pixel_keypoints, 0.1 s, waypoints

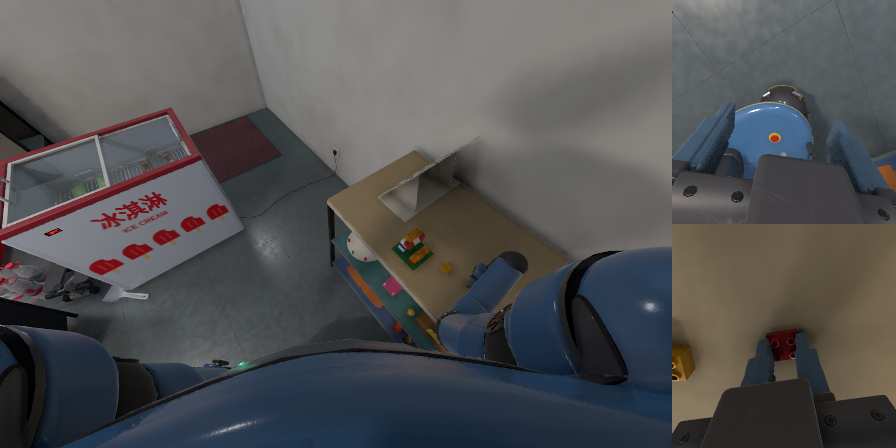R 540 241 873, 0 54 84, 79 51 -33, 25. L -460 615 889, 0 55 84, 6 -84 54, 94. Base. Camera 1732, 0 -54 -84

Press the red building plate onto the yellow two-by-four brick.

R655573495633586494641594498 L369731501389704501379756500 B501500500
